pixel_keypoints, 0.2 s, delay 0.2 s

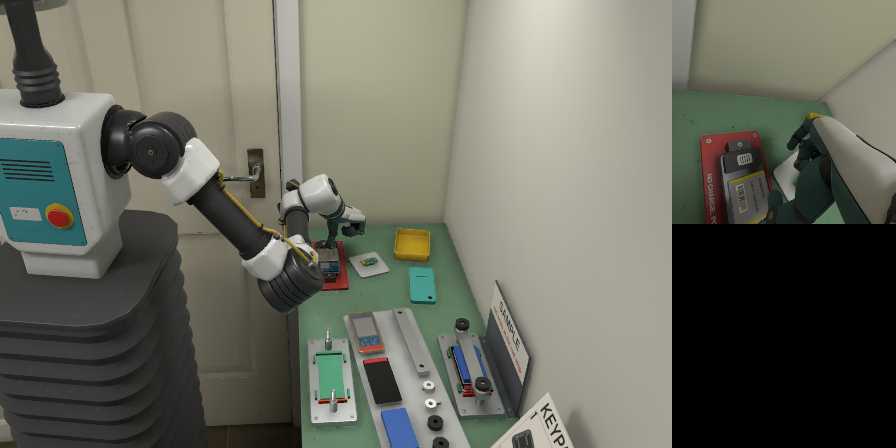R 15 44 1633, -1 83 55, 63 -42 65, 36, tips 15 11 112, 15 82 114, 6 43 74, -10 40 66, -21 39 59. Base. Camera 986, 1 -84 -55

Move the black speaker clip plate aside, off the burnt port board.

R500462505491526509507517500t500500500i500500500m500500500r500500500l499500500 B500500500
